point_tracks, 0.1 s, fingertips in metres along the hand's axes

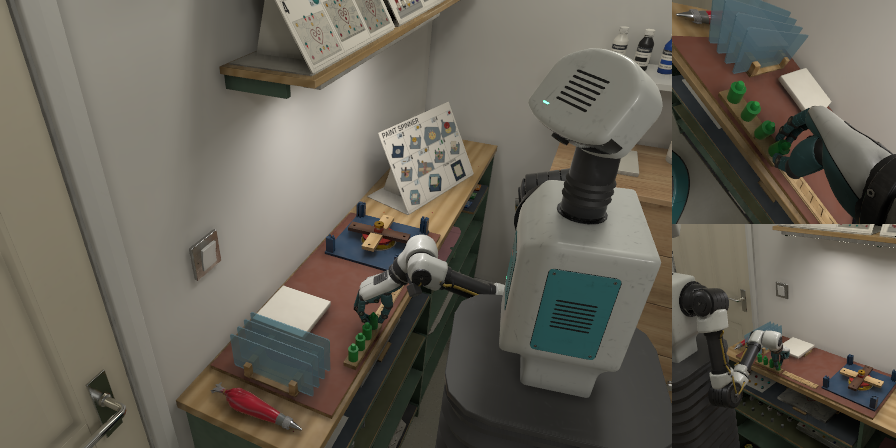R 95 238 1332, 1 84 54, -100 -3 7, 17, tips 15 31 124, 24 63 125, 6 62 125, -9 40 60, -21 40 55. Base. Camera 970, -1 -84 -54
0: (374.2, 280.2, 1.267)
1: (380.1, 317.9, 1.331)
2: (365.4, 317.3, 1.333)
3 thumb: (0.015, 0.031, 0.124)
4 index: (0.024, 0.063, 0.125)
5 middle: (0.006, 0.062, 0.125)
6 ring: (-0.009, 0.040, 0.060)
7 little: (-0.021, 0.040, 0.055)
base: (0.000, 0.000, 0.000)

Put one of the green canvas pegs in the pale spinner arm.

0: (374.1, 278.7, 1.264)
1: (377.0, 316.5, 1.328)
2: (368.3, 316.1, 1.330)
3 thumb: (0.016, 0.042, 0.121)
4 index: (0.023, 0.057, 0.124)
5 middle: (0.006, 0.058, 0.123)
6 ring: (-0.009, 0.041, 0.057)
7 little: (-0.021, 0.040, 0.053)
